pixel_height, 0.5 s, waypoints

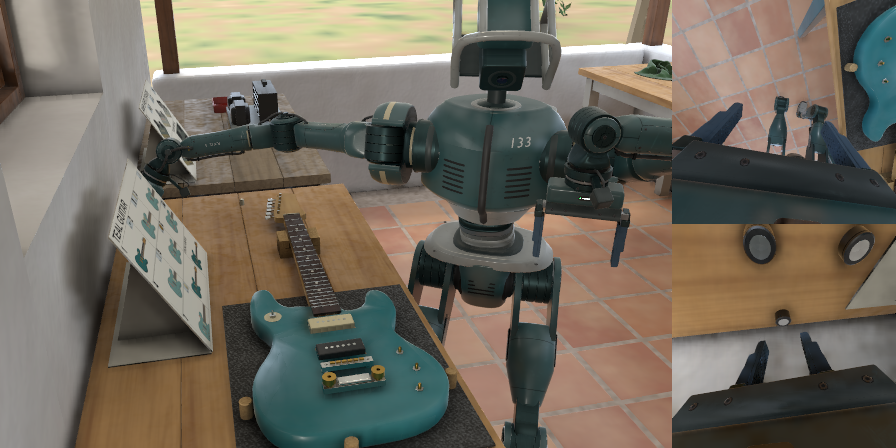R -535 684 1515, -53 81 -25, 41 -2 -91, 45. L 384 500 954, 0 100 0, -95 0 31, 110. Base. Camera 745, -1 42 91, 100 2 0

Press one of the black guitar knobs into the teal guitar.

R129237019 B500500500
